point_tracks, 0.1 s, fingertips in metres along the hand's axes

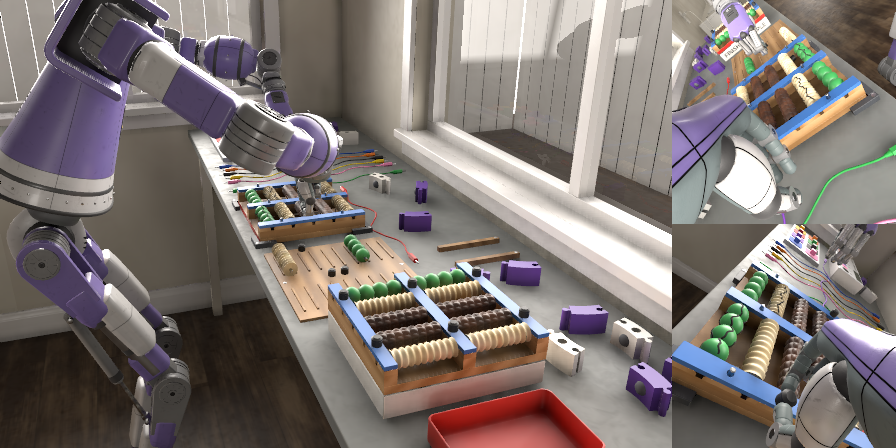R -66 -24 1464, 0 90 44, -21 -43 88, 3, tips 18 33 106, 19 58 108, 7 44 63, -10 42 56. L -161 -223 1796, 3 92 39, -32 -36 88, 13, tips 15 -32 125, 21 -61 125, 4 -61 125, -12 -61 122. Base. Camera 611, -1 -92 -39
0: (304.1, 161.9, 1.412)
1: (306.3, 214.6, 1.454)
2: (304.5, 210.3, 1.475)
3 thumb: (0.018, 0.033, 0.106)
4 index: (0.019, 0.058, 0.108)
5 middle: (0.007, 0.044, 0.063)
6 ring: (-0.010, 0.042, 0.056)
10: (273.4, 98.1, 1.750)
11: (274.6, 140.2, 1.811)
12: (277.6, 143.2, 1.781)
13 thumb: (0.015, -0.032, 0.125)
14 index: (0.021, -0.061, 0.125)
15 middle: (0.004, -0.061, 0.125)
16 ring: (-0.012, -0.061, 0.122)
base: (0.000, 0.000, 0.000)

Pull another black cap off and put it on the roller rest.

0: (309.7, 176.7, 1.380)
1: (311.8, 230.1, 1.422)
2: (309.3, 226.3, 1.440)
3 thumb: (0.019, 0.041, 0.102)
4 index: (0.020, 0.048, 0.102)
10: (273.4, 98.1, 1.750)
11: (274.7, 140.2, 1.811)
12: (277.7, 143.3, 1.781)
13 thumb: (0.015, -0.033, 0.125)
14 index: (0.021, -0.061, 0.126)
